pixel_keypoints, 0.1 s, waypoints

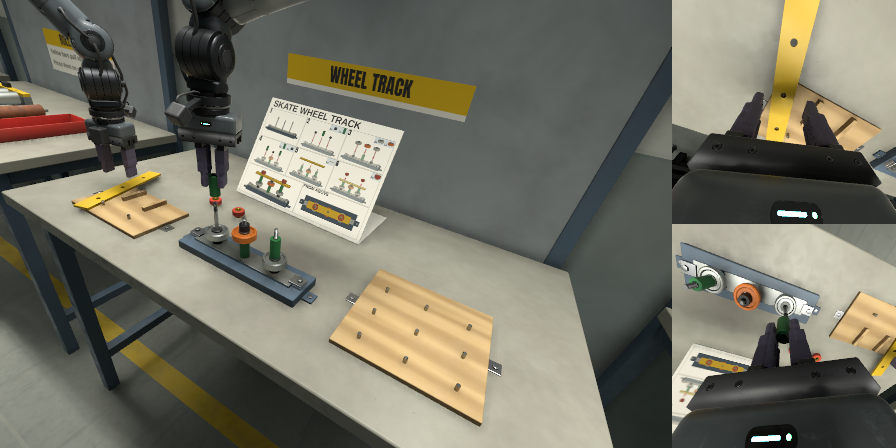R -230 -85 576, -14 86 49, -99 -11 -9, 19. L -566 -144 798, -14 86 49, 97 22 -9, 56. Base. Camera 1255, 14 -86 -49

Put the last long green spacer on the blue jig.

R373337508383435506372433509 L274347499298421499272414499 B500500499
